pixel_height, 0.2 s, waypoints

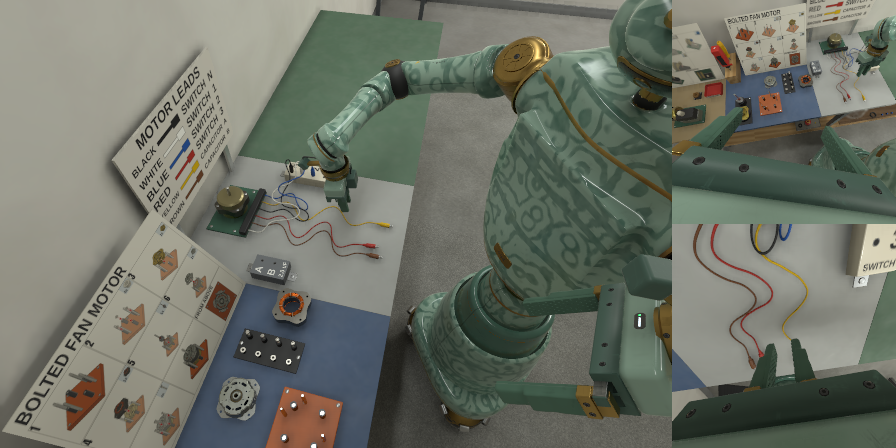R 11 788 636, 18 98 -1, 17 -3 99, 21. L 191 403 132, -64 73 22, 54 22 81, 110. Base. Camera 883, -1 81 59, 100 2 0

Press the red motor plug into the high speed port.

R349215085496500480500 L525344479500500500500
